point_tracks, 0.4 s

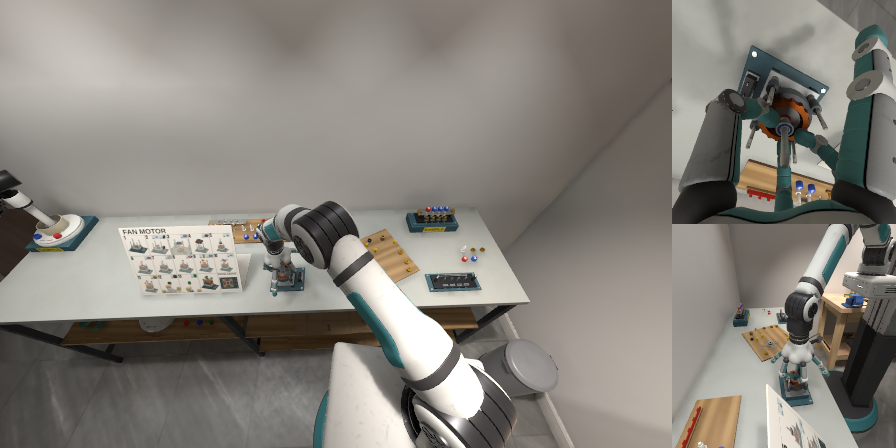R -220 188 977, 0 65 76, -91 -32 27, 26, tips 0 -21 132, 104 -34 137, 12 17 132, -12 17 132, -104 -34 136. Base. Camera 1808, 0 -65 -76
0: (276.2, 252.4, 0.886)
1: (286.4, 270.6, 0.971)
2: (277.0, 266.5, 0.983)
3: (0.000, -0.021, 0.132)
4: (0.104, -0.034, 0.137)
5: (0.012, 0.017, 0.132)
6: (-0.012, 0.017, 0.132)
7: (-0.104, -0.034, 0.136)
base: (0.000, 0.000, 0.000)

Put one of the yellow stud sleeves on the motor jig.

0: (275.2, 245.9, 0.853)
1: (285.2, 265.1, 0.939)
2: (276.7, 261.4, 0.949)
3: (0.000, -0.019, 0.131)
4: (0.111, -0.036, 0.131)
5: (0.011, 0.015, 0.131)
6: (-0.011, 0.015, 0.132)
7: (-0.111, -0.036, 0.131)
